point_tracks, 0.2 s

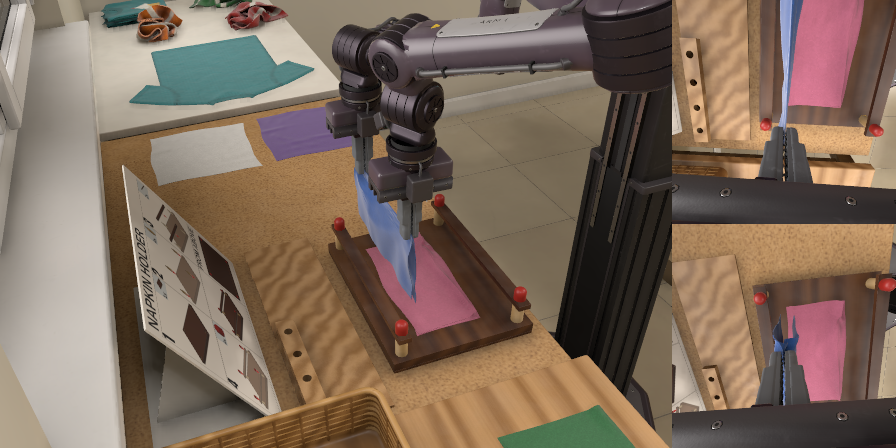R 47 -103 1149, 5 82 57, 95 -21 22, 2. L 109 8 987, 4 81 59, 96 -20 21, 2. Base. Camera 814, -5 -81 -58
0: (359.8, 100.6, 1.080)
1: (356.0, 165.4, 1.146)
2: (368.0, 163.0, 1.151)
10: (409.8, 158.8, 0.917)
11: (414.8, 226.6, 0.989)
12: (401.2, 229.6, 0.985)
base: (0.000, 0.000, 0.000)

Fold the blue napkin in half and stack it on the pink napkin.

0: (359.0, 100.5, 1.081)
1: (354.5, 165.3, 1.148)
2: (368.1, 162.5, 1.153)
10: (409.0, 158.5, 0.918)
11: (413.6, 226.5, 0.990)
12: (401.2, 229.2, 0.986)
base: (0.000, -0.001, 0.000)
